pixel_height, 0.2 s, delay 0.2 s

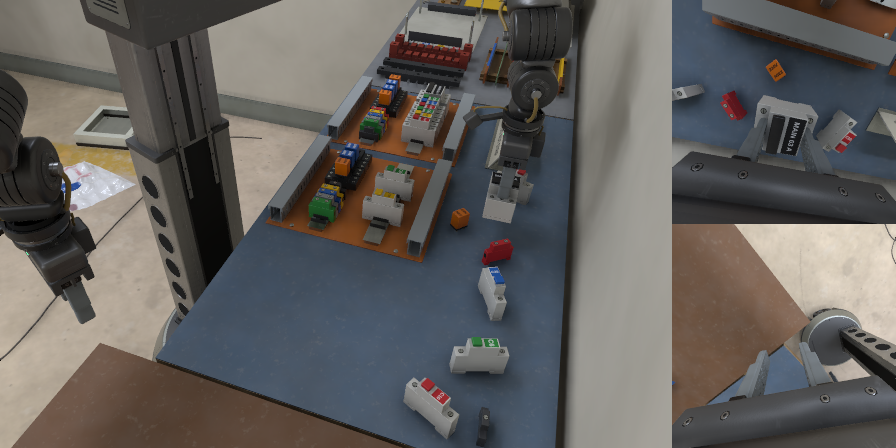R -337 539 458, 0 100 0, -68 0 73, 42. L 323 603 804, 1 100 0, 33 0 94, 44. Base. Camera 712, 0 66 75, 100 -1 0

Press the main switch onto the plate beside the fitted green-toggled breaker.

R075300173500500500500 L462142158501578501487 B500500500
